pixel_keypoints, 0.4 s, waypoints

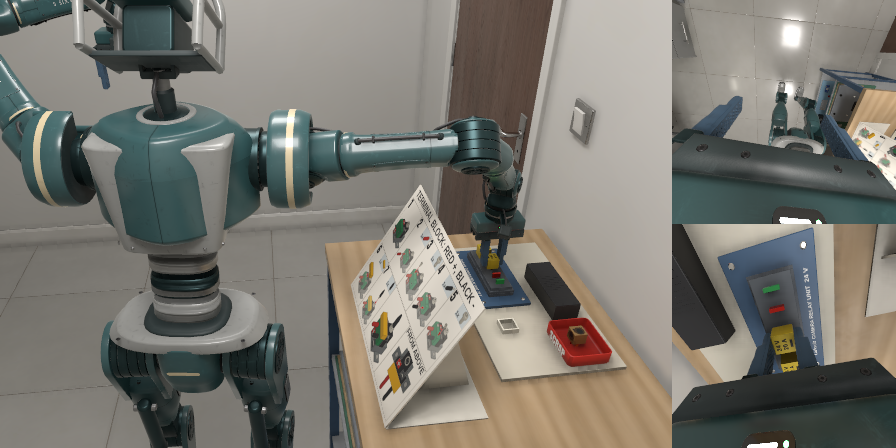R 366 83 1416, 0 84 54, -99 7 -10, 27. L -465 -321 1375, 0 85 53, 100 1 -2, 110. Base. Camera 887, 0 -85 -53

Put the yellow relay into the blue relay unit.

R660496507657559505649560507 L288209500325289500269289500 B500500500
